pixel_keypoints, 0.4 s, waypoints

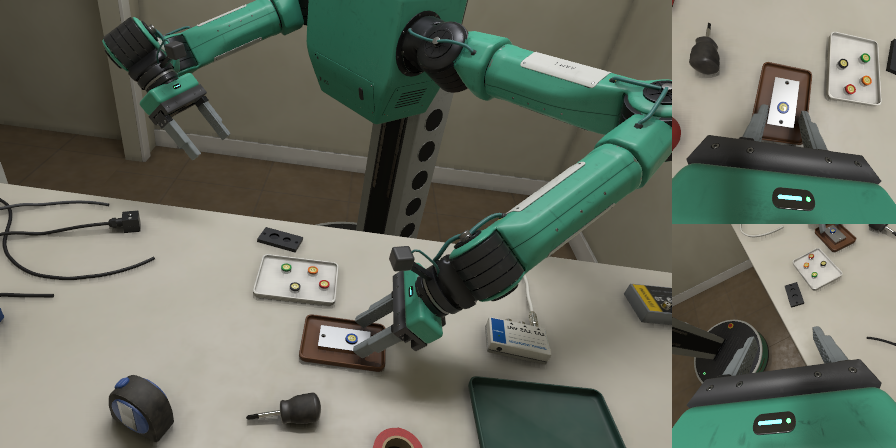R -236 -152 899, 59 78 22, -40 52 -76, 82. L 42 162 716, -72 52 46, 8 -59 80, 46. Camera 576, 10 -80 -59

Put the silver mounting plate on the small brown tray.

R330294500 L627540486558570500559634474
